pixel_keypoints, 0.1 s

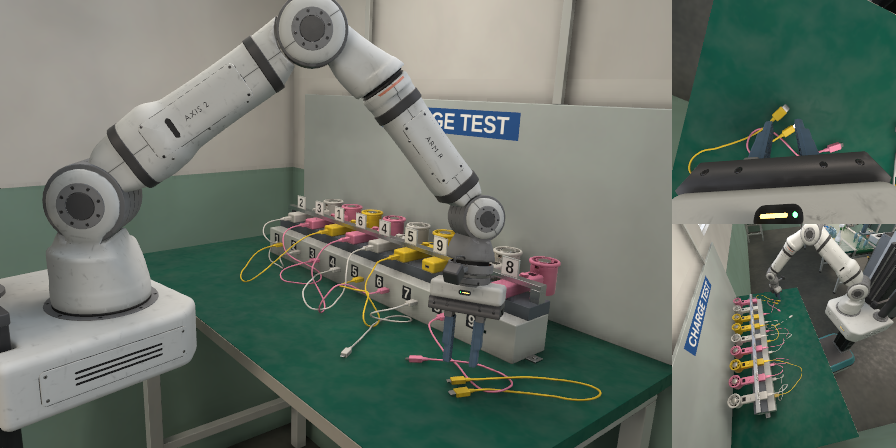R 199 210 902, -9 99 9, -91 -12 41, 30. Base. Camera 472, 2 -97 -23

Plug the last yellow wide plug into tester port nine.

R638588490640706486612691499 B500500500
